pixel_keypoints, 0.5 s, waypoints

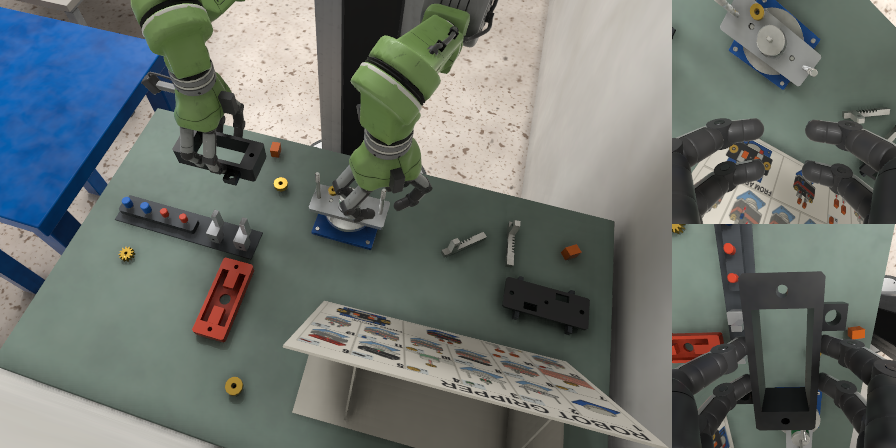R -196 -128 785, 1 48 88, 28 -84 46, 52, tips 19 -34 146, 18 34 146, -18 34 146, -18 -34 146. L 68 -32 722, 2 48 88, 95 -27 13, 30, tips 18 23 131, 18 -23 131, -18 -23 130, -18 23 130. Base. Camera 1603, -1 -48 -88

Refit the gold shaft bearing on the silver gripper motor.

R365308499377404504390365495t500514497i499481496m499479495r499520495 L485338649496394636479421622t500500500i500500500m500500500r500501500 B500500500
